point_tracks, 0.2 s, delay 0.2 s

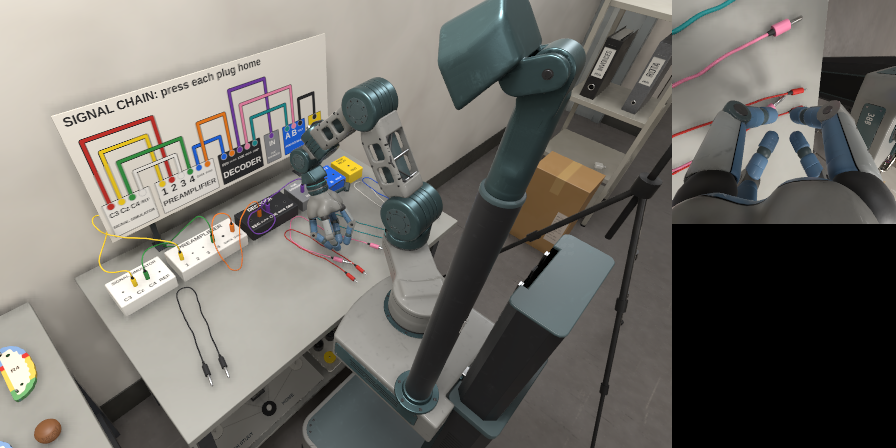R 5 52 1225, 33 90 30, -11 35 -93, 30, tips 0 -25 158, 24 0 158, 0 25 157, -24 0 157. Base. Camera 965, 6 -72 -70
0: (322.9, 203.4, 1.189)
1: (337.5, 237.5, 1.248)
2: (335.7, 244.2, 1.202)
3: (0.000, -0.025, 0.158)
4: (0.024, 0.000, 0.158)
5: (0.000, 0.025, 0.157)
6: (-0.024, 0.000, 0.157)
base: (0.000, 0.000, 0.000)

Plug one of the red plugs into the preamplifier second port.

0: (328.4, 204.5, 1.173)
1: (342.5, 240.2, 1.224)
2: (341.6, 244.4, 1.196)
3: (0.000, -0.014, 0.153)
4: (0.008, 0.000, 0.151)
5: (0.000, 0.010, 0.150)
6: (-0.008, 0.000, 0.150)
